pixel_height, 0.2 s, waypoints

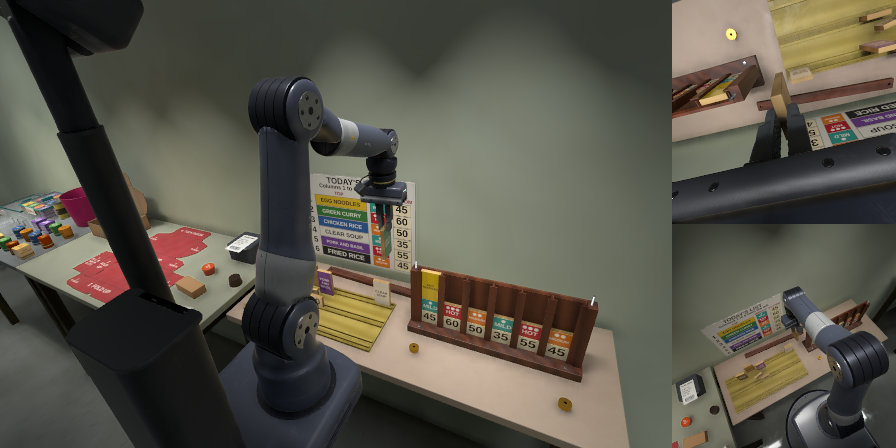R 84 453 833, 1 100 0, -89 0 46, 10. Base. Camera 764, -5 46 89, 99 11 0

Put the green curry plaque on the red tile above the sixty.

R396220331500538500490 B500500500
